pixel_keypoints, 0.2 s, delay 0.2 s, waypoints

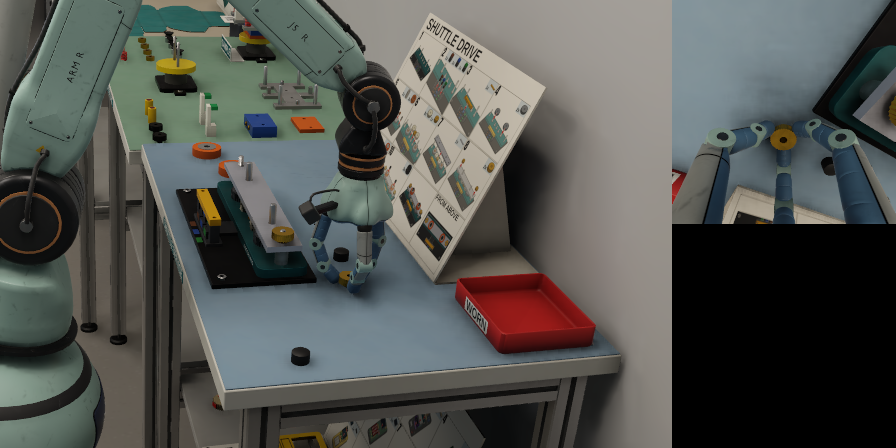R 18 69 1393, -9 91 41, -28 -41 87, 25, tips 0 -21 146, 17 10 147, -18 10 147. Base. Camera 639, 8 -91 -40

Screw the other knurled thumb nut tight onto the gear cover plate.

R521451499515581504510566495t500515493i480488488m521488488 B500500500
